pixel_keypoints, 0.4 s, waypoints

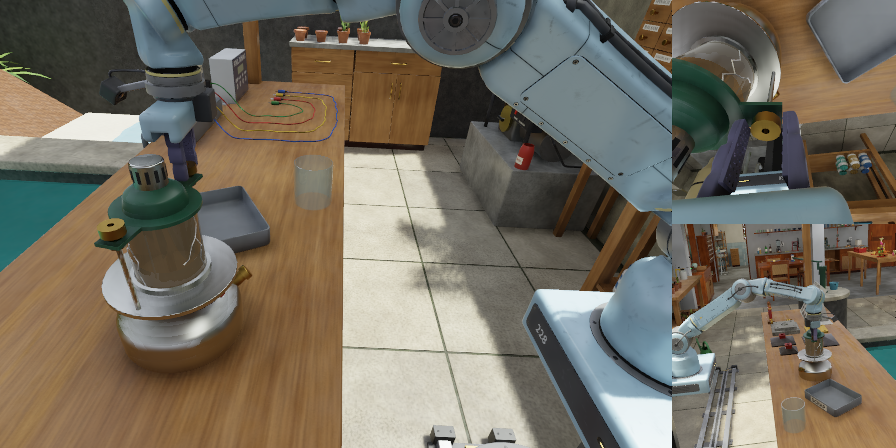R -204 -90 528, -5 83 55, -3 -55 83, 33. Base. Camera 460, 5 -83 -55

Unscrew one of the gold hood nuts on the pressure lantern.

R342268495343415500372395492 B500500500
